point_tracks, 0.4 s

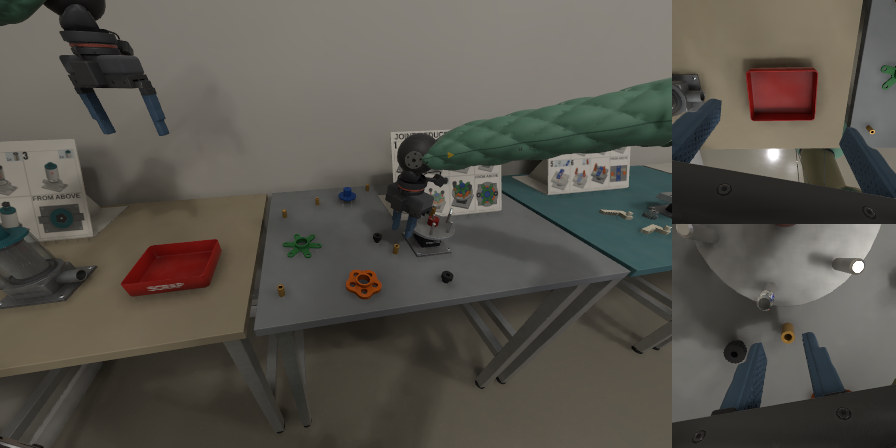R 182 15 618, 0 81 59, 56 48 -67, 34. L -419 -199 466, -1 81 58, 100 5 -6, 110. Base. Camera 452, 0 -81 -58
0: (409.2, 189.2, 0.548)
1: (393.7, 223.5, 0.636)
2: (408.6, 233.4, 0.600)
10: (98.3, 55.1, 0.396)
11: (163.2, 128.0, 0.462)
12: (104.1, 126.4, 0.469)
base: (0.000, 0.000, 0.000)

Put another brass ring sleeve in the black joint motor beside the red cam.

0: (404.3, 201.3, 0.560)
1: (389.4, 233.5, 0.648)
2: (404.1, 243.6, 0.612)
10: (98.4, 55.1, 0.396)
11: (163.3, 128.0, 0.462)
12: (104.2, 126.4, 0.470)
